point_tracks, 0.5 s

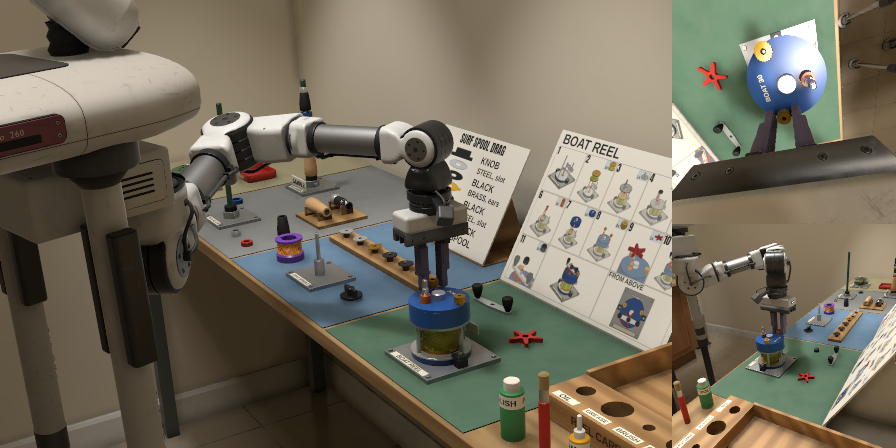R 155 90 1690, 7 95 31, -91 19 -38, 22. Camera 744, -8 -95 -31
0: (428.7, 207.6, 1.653)
1: (443.3, 276.5, 1.698)
2: (420.5, 282.0, 1.682)

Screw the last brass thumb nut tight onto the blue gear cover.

0: (428.7, 207.1, 1.653)
1: (430.9, 274.0, 1.710)
2: (433.2, 283.4, 1.670)
